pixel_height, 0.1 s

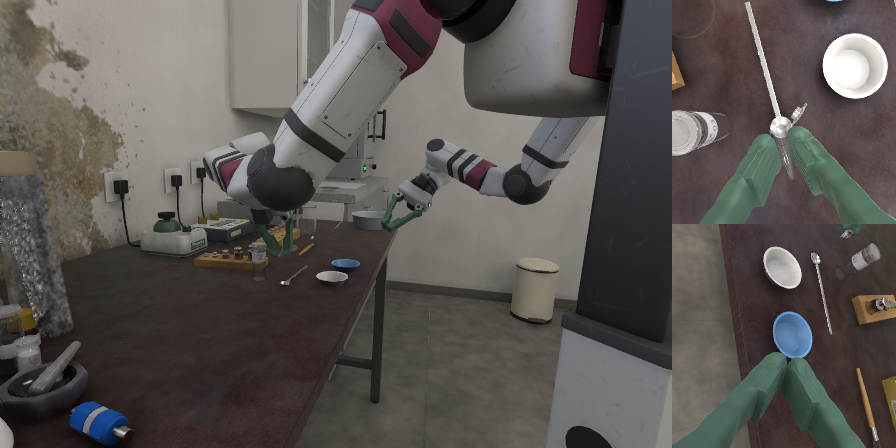R 134 180 945, -67 66 -35, -70 -41 59, 0. L -108 205 784, 20 92 32, 96 -11 -27, 8. Camera 293, 1 19 98, 100 -3 0

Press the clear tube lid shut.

R380226109479511508501 L301242089511525499498
